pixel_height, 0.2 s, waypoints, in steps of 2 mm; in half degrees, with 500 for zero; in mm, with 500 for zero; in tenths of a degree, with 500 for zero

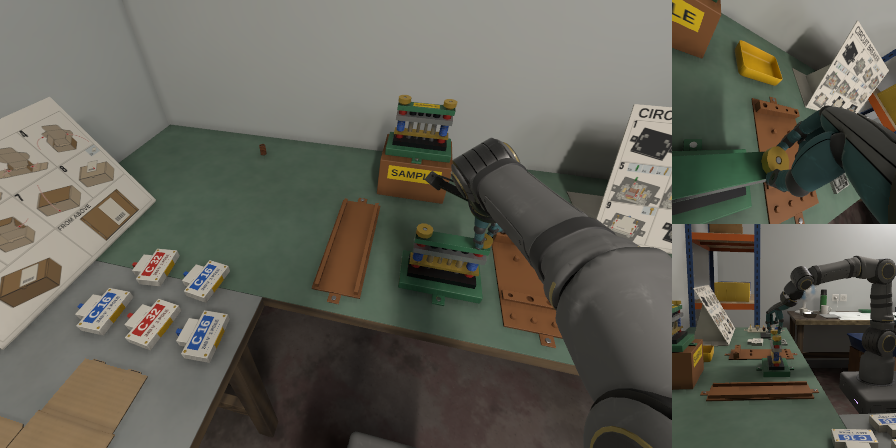R 265 413 398, -1 100 0, 85 1 53, 11, tips 8 23 104, 14 55 105, 5 37 56. Base. Camera 1345, 0 69 73, 100 0 0

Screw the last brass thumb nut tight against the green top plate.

R484238466500515500489t511534484i505469484m500500499 B500500501
